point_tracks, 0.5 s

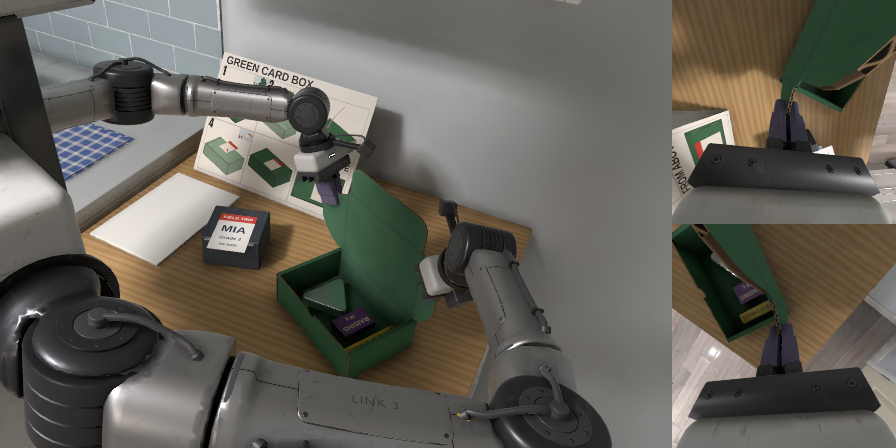R 158 103 950, -22 38 90, 94 -15 29, 2. L -8 -52 1130, 23 89 40, -62 45 -64, 2. Base. Camera 838, 7 -79 -62
0: (463.4, 263.4, 0.842)
1: (426.3, 288.0, 0.947)
2: (438.6, 285.5, 0.953)
10: (315.6, 137.0, 1.082)
11: (327.2, 198.4, 1.122)
12: (334.4, 193.5, 1.137)
base: (0.000, 0.000, 0.000)

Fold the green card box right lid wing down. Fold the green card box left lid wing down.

0: (424.8, 260.8, 0.839)
1: (412.0, 284.2, 0.950)
2: (424.5, 287.2, 0.947)
10: (306.5, 148.7, 1.045)
11: (326.6, 205.3, 1.104)
12: (327.7, 199.2, 1.120)
